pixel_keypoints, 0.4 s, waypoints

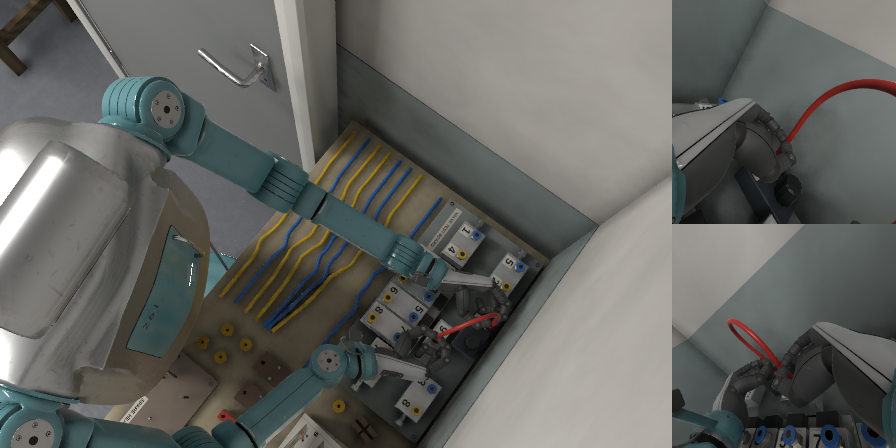R 195 206 1284, 70 -61 38, 70 68 -20, 0, tips 18 40 107, 19 56 109, 7 45 63. L 300 198 1307, 39 92 -4, -92 39 -9, 0, tips 19 -41 107, 19 -57 109, 6 -45 63. Base. Camera 1406, -1 -26 -97

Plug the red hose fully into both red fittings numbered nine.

R560728500598657501606668501t500494500i499504498m500497509 L630567500650656501660650501t499507501i500496498m500501511 B499500500
